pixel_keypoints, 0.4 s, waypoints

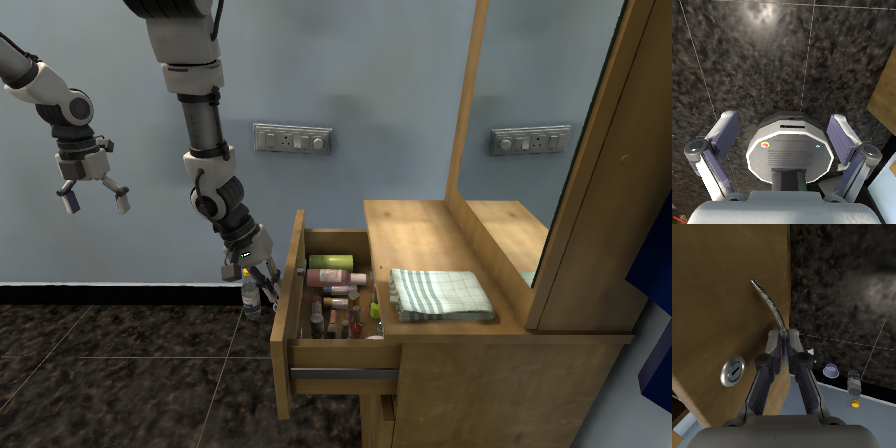R -116 131 708, 38 82 43, -93 33 18, 6. L -506 -25 783, -1 88 47, 100 1 0, 96. Camera 1009, 1 -88 -48

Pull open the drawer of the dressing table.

R373525499410596501401601499 L247400500292481500238481500
